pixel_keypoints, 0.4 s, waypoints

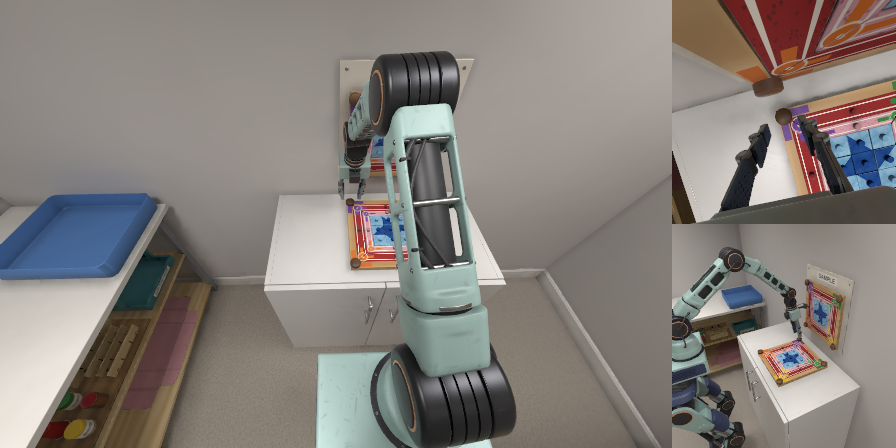R 55 -111 897, 0 46 89, 100 -2 2, 50. Base. Camera 1509, 0 -63 -77

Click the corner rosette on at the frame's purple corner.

R518425404505460415526459416
